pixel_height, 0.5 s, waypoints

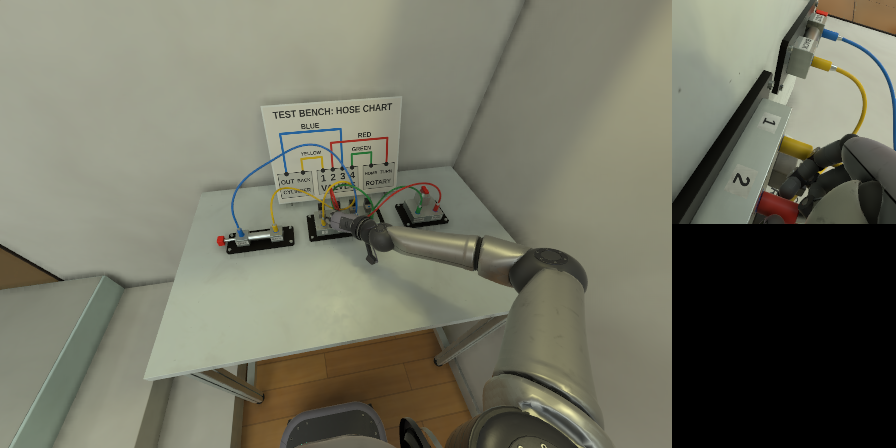R 10 532 500, -3 54 84, -99 -15 6, 6, tips 13 26 90, 15 52 91, 6 38 58, -8 34 51. Base. Camera 579, 0 74 67, 100 0 0

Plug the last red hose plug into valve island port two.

R338217048500500500512t503491500i499508501m500499504r500500508 B500500500
